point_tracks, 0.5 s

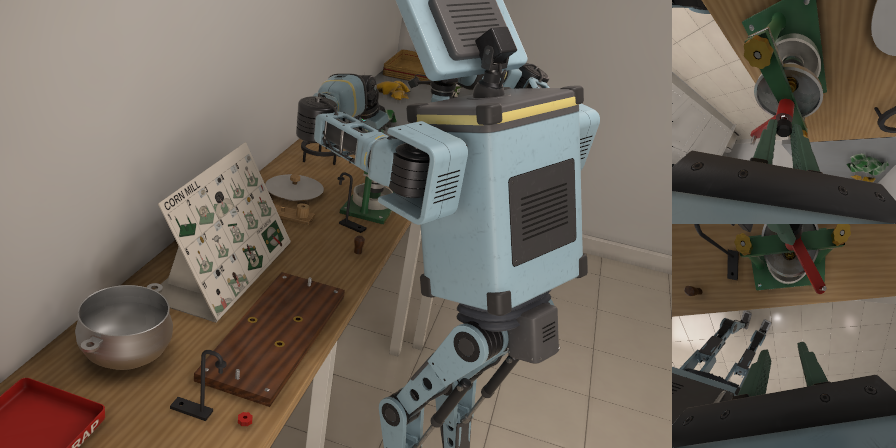R 281 -256 2120, -10 88 47, 21 -44 87, 38. L 129 -241 2218, 29 67 68, -61 -42 67, 20. Base. Camera 1020, 10 -88 -47
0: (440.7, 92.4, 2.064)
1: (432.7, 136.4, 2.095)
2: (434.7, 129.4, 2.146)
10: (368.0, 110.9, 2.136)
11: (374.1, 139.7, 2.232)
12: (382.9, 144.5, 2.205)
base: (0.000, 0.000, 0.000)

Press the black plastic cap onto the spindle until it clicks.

0: (440.7, 92.1, 2.063)
1: (432.8, 136.1, 2.095)
2: (434.7, 129.1, 2.145)
10: (368.3, 110.2, 2.136)
11: (376.5, 140.2, 2.224)
12: (380.9, 142.6, 2.211)
